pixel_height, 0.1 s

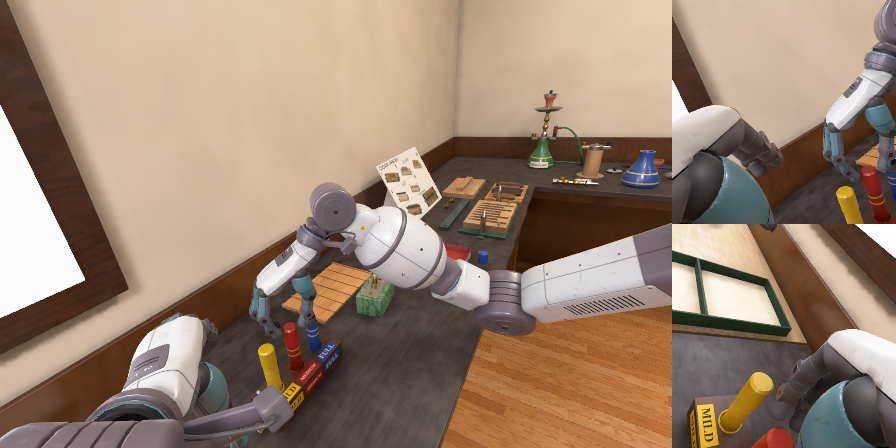R -137 426 507, -2 100 -1, -96 -2 -28, 35, tips 22 31 153, 34 86 155, 9 85 154. L -181 328 289, 1 89 46, 48 40 -78, 119, tips 22 14 152, 30 -130 154, 6 -130 154. Base. Camera 592, -4 40 92, 100 10 0

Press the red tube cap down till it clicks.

R287317178501491499499t500500500i500500500m500500500 L217381265 B500500500
